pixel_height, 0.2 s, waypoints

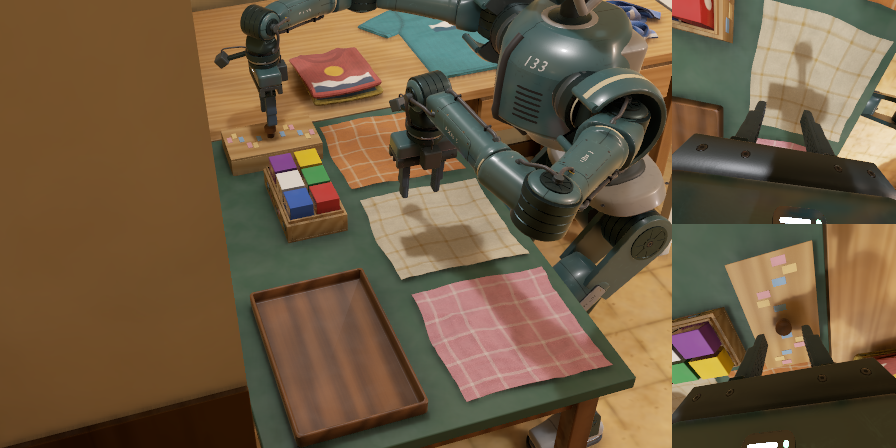R -173 959 1551, 0 100 1, -29 -1 96, 49. L 124 933 1241, -3 100 8, 96 1 29, 49. Base. Camera 1062, -2 63 77, 100 3 0

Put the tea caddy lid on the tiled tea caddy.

R268113101 L419186129 B500500500
